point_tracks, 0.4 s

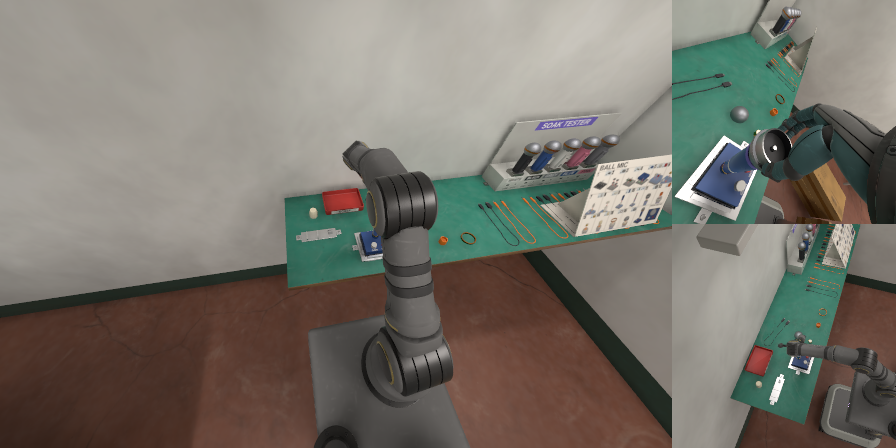R 162 -76 758, 0 63 78, 100 -2 2, 45, tips 12 10 104, 20 67 106, 5 67 105. Base. Camera 1558, 0 -63 -78
0: (389.5, 171.9, 0.665)
1: (373.2, 200.6, 0.758)
2: (392.3, 200.3, 0.759)
3: (0.012, 0.010, 0.104)
4: (0.020, 0.067, 0.106)
5: (0.005, 0.067, 0.105)
base: (0.000, 0.000, 0.000)

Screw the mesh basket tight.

0: (389.5, 172.0, 0.667)
1: (375.6, 199.6, 0.763)
2: (390.1, 201.7, 0.756)
3: (0.018, 0.022, 0.103)
4: (0.019, 0.062, 0.105)
5: (0.005, 0.063, 0.105)
